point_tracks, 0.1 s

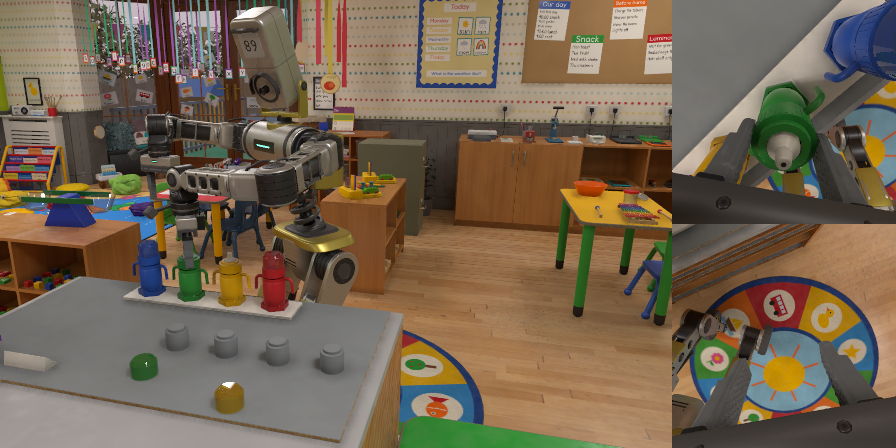R -519 -85 1594, 0 96 27, -92 -11 38, 65. L -373 89 1343, -1 96 27, -31 -26 91, 54. Base. Camera 571, 0 -96 -27
0: (158.8, 154.7, 1.562)
1: (173.5, 195.8, 1.578)
2: (151.0, 193.3, 1.610)
10: (184.3, 212.2, 1.310)
11: (186.8, 253.6, 1.377)
12: (188.6, 262.9, 1.309)
base: (0.000, 0.000, 0.000)

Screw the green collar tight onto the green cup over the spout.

0: (158.8, 154.7, 1.562)
1: (173.5, 195.9, 1.578)
2: (151.0, 193.4, 1.610)
10: (183.8, 212.2, 1.310)
11: (191.4, 253.8, 1.375)
12: (183.6, 262.8, 1.310)
